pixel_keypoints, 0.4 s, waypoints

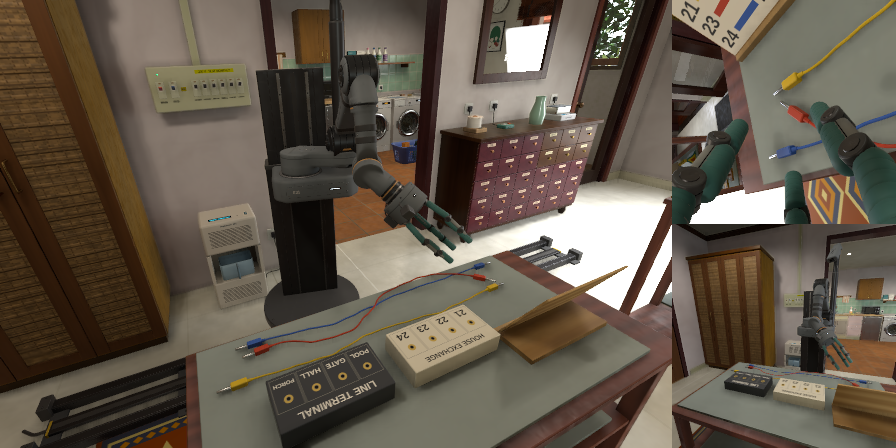R 302 59 816, 75 66 -3, -62 67 -41, 62. Base. Camera 521, -4 -90 -44

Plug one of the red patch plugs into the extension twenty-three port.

R581501516620537507612557525 B500500500
